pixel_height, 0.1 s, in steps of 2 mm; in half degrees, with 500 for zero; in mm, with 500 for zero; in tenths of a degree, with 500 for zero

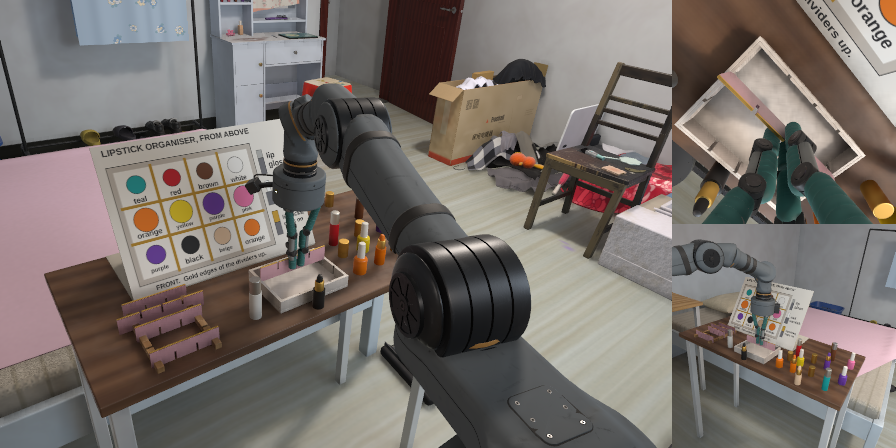R -48 565 855, -2 100 -1, -61 -1 80, 7. Base. Camera 1375, 3 48 87, 100 -6 0

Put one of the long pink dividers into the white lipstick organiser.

R295261402499500501493 B500500500
